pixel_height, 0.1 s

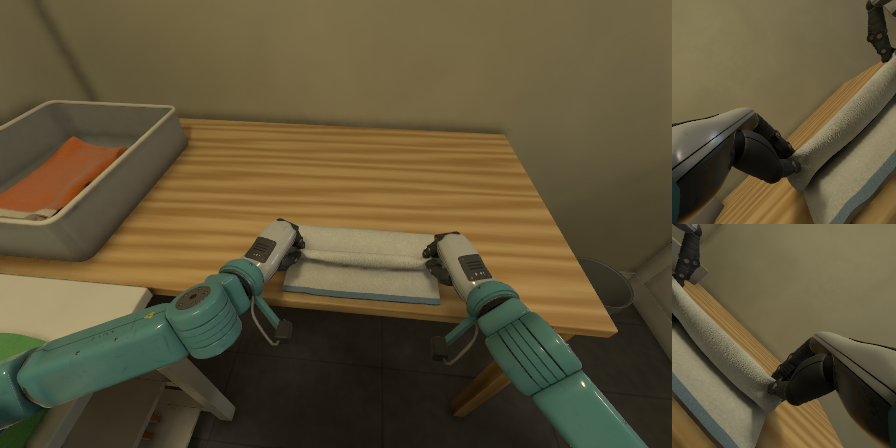R 172 423 326, -9 78 62, -11 -62 77, 1, tips 19 36 125, 22 53 126, 6 50 126. L -73 423 352, 21 78 58, -27 62 -74, 2, tips 18 -33 125, 22 -50 126, 7 -49 126. Base. Head 6 46. Camera 496, 0 72 70, 100 0 0

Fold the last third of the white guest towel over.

R430267058504499500499t500530486i497478489m499489494 L295256058504501499498t500469487i496521490m498511493 B500500500 E500500
